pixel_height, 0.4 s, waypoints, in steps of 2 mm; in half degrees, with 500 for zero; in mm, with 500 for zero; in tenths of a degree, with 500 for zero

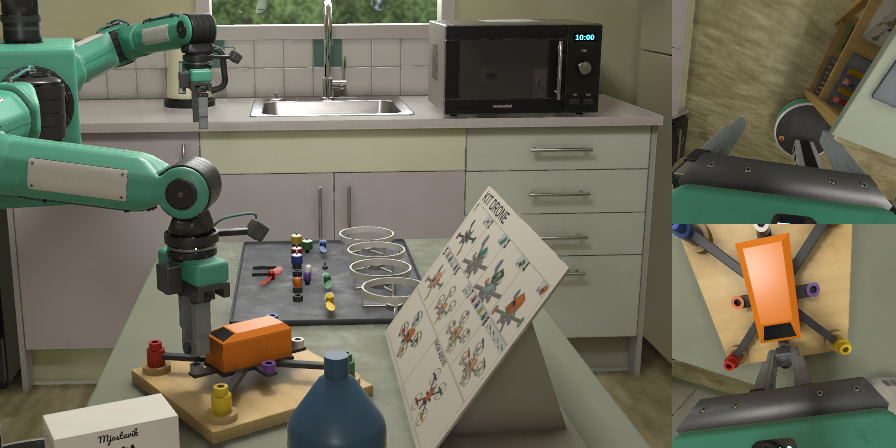R -188 464 1223, 0 100 0, 59 0 -81, 20. L -318 317 2281, 0 100 0, 25 0 -97, 110. Base. Camera 1341, 0 24 97, 100 1 0

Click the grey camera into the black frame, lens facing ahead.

R195347434500500500489 L199119512500500500500 B500500500
